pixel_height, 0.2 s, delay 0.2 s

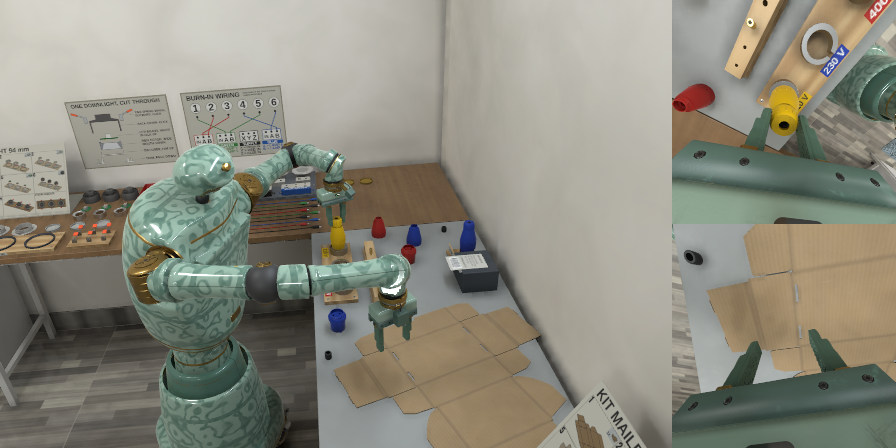R 83 935 1046, 0 100 0, 88 0 48, 66. L -56 904 1614, 0 100 0, -91 0 -42, 35. Base. Camera 1045, -3 49 87, 100 6 0

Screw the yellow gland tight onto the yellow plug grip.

R392339110 L335219141500500500515 B500500500
